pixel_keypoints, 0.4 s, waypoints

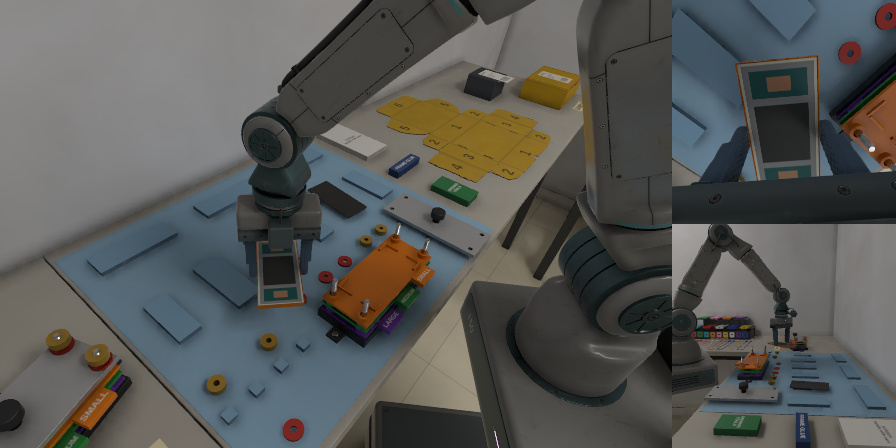R -87 64 609, -10 77 63, 98 -3 19, 66. Base. Camera 543, 9 -77 -63

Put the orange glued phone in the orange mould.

R525430518492516545539539488 B500500500
